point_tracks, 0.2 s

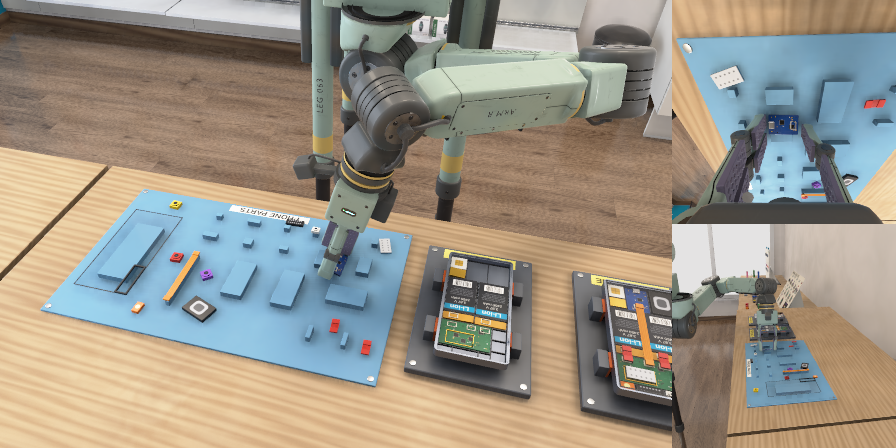R -3 41 782, -25 68 69, -28 63 -72, 45. Camera 1433, 0 -75 -66
0: (356.7, 190.4, 0.699)
1: (339.2, 237.2, 0.805)
2: (325.8, 268.4, 0.759)

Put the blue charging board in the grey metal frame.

0: (356.8, 190.3, 0.699)
1: (338.4, 239.1, 0.802)
2: (326.9, 266.0, 0.762)
